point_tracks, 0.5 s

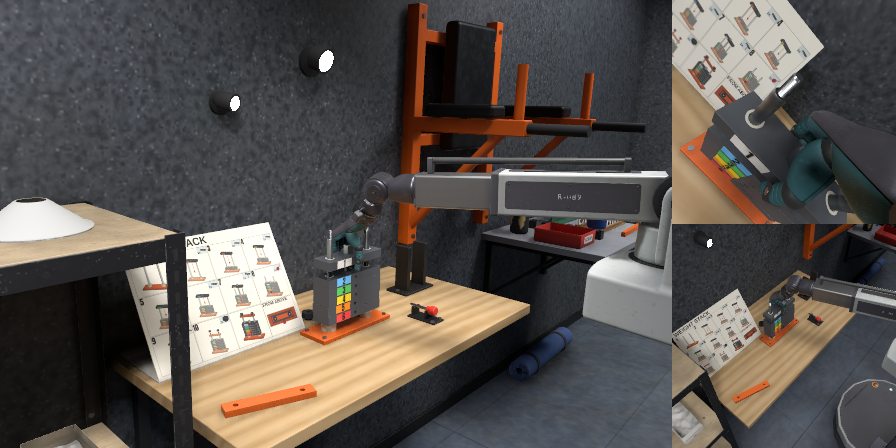R 27 105 1457, 10 97 21, -81 -4 58, 42, tips 19 12 123, 21 74 123, 4 64 123, -12 66 120, -28 94 102. Base. Camera 586, 2 -98 -21
0: (340.9, 218.6, 1.432)
1: (355.2, 264.2, 1.439)
2: (335.6, 262.2, 1.475)
3: (0.019, 0.012, 0.123)
4: (0.021, 0.074, 0.123)
5: (0.004, 0.064, 0.123)
6: (-0.012, 0.066, 0.120)
7: (-0.028, 0.094, 0.102)
base: (0.000, 0.000, 0.000)

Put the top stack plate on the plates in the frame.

0: (341.1, 217.5, 1.431)
1: (360.1, 263.6, 1.429)
2: (331.3, 260.6, 1.482)
3: (0.014, 0.001, 0.121)
4: (0.021, 0.089, 0.123)
5: (0.005, 0.088, 0.121)
6: (-0.012, 0.088, 0.119)
7: (-0.028, 0.101, 0.099)
